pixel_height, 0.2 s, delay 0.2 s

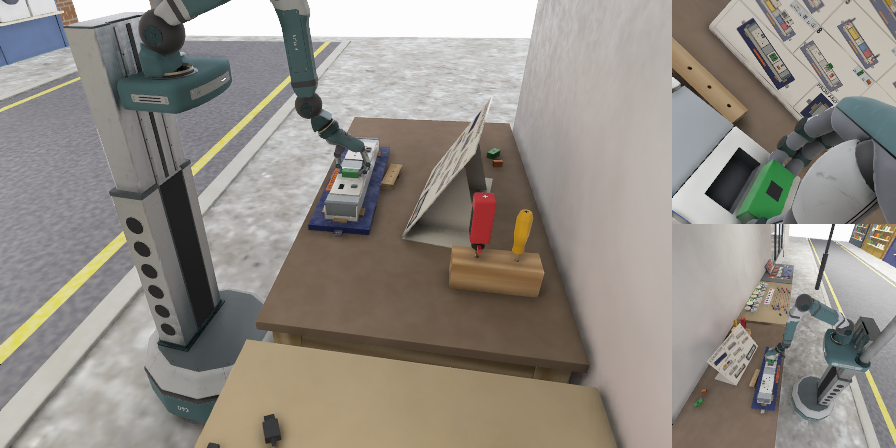R 31 597 1223, 2 100 6, 98 0 -20, 46, tips 15 12 124, 24 73 126, 6 74 125. Base. Camera 688, -2 54 84, 100 3 0

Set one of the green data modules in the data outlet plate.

R351170088500500500485t500507499i499497500m500497499
